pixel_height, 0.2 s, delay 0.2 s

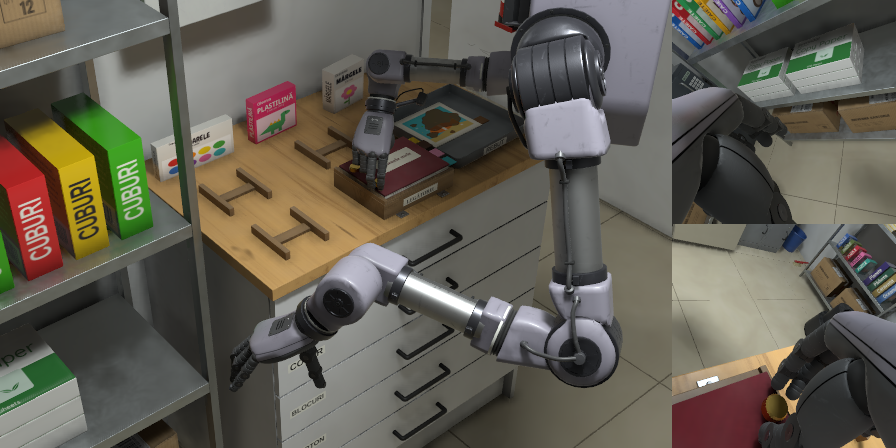R 88 1163 1744, -1 100 1, -24 1 -97, 29, tips 15 25 124, 22 69 126, 5 69 125, -11 40 66, -27 38 59. L -85 1060 1062, 0 100 0, 98 0 -22, 96, tips 15 12 123, 26 -105 124, 5 -106 125, -16 -106 122, -40 -102 103. Base. Camera 1239, 0 59 81, 100 0 0

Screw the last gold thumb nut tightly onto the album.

R379178073499431499490t500505500i499494500m500495500r500500499l500500500 L280374179500500500500 B500500500
